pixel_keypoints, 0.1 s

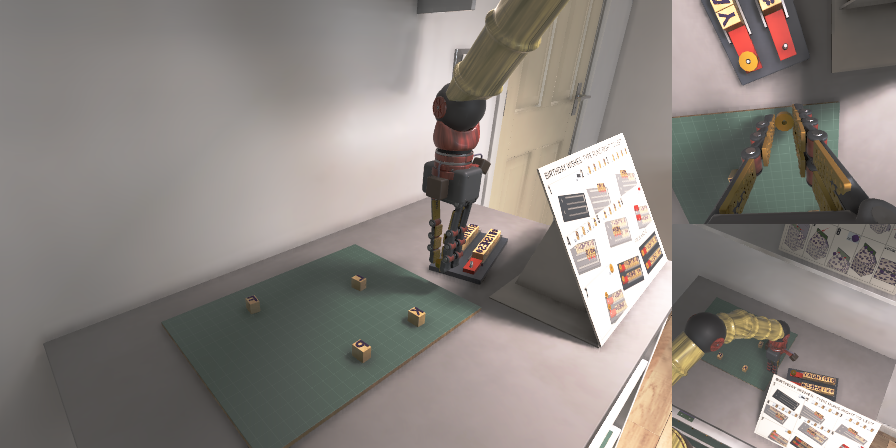R 204 61 770, 1 92 40, 60 31 -73, 22. Base. Camera 445, -1 -91 -40

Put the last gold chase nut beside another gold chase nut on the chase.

R630453527614536518633542535 B500500500
